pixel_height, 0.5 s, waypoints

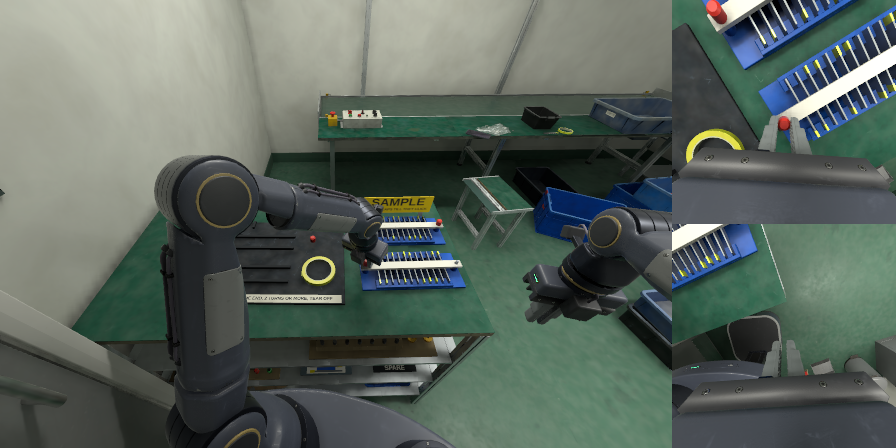R 382 454 215, 0 100 0, 97 0 -23, 8. L 86 575 435, 14 97 22, 83 0 -56, 17. Base. Camera 635, 0 70 72, 100 0 0

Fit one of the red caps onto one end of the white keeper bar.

R536315182500500500501 L365262052500500500483 B500500500
